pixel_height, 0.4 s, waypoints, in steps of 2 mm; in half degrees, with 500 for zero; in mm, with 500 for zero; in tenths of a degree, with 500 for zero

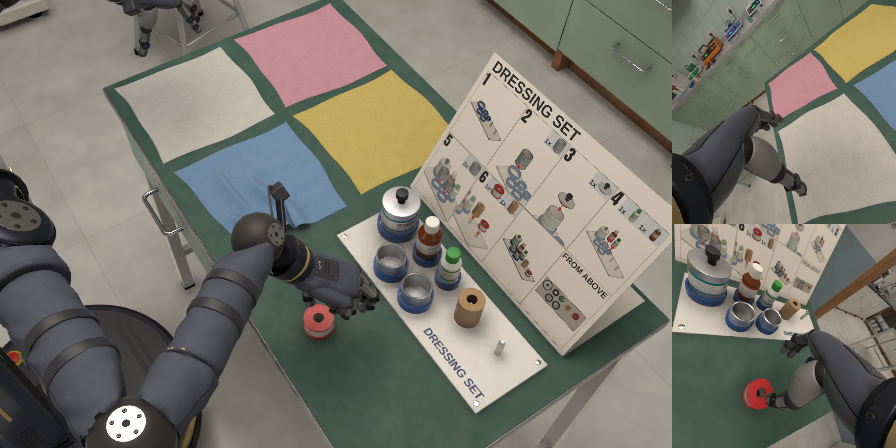R -1 988 551, 1 100 0, 100 -1 -3, 68, tips 15 5 125, 24 88 126, 6 88 125, -10 40 66, -21 39 60. L -326 917 1093, 0 100 0, -79 0 -61, 96, tips 15 12 123, 21 -106 124, 4 -106 125, -13 -107 122, -28 -104 102. Base. Camera 1895, 0 82 58, 100 0 0

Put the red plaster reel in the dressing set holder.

R319309436500501501501t500500500i500500500m500500500r500500500l500500499 L169038489500500500500 B500500500
